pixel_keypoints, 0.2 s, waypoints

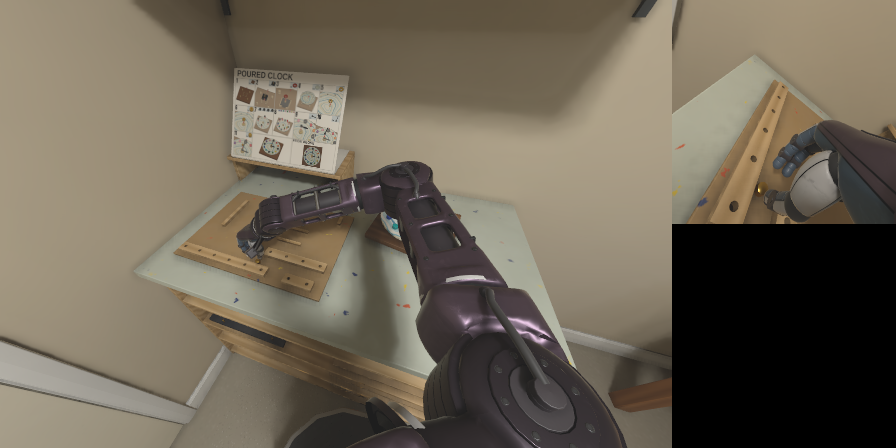R -222 80 612, -3 71 70, -88 -36 32, 21, tips 12 23 104, 20 56 105, 5 56 105, -8 34 55, -18 33 50. Base. Head -34 44. Camera 532, 0 -72 -69

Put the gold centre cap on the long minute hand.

R407494501425547499412537503t500500500i500499500m500500500r500500500l501500500 B500500500
